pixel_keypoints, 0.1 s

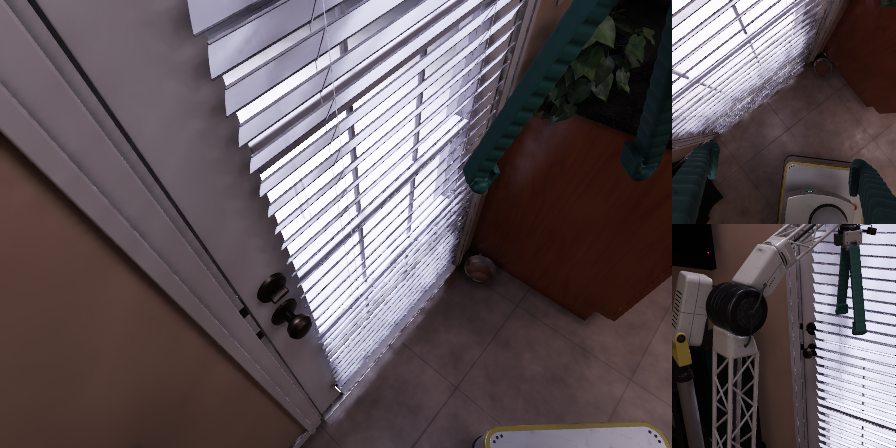R 310 -73 546, 10 59 80, 99 -8 -7, 190. Camera 1630, -10 -59 -80

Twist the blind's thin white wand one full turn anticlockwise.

R747333530
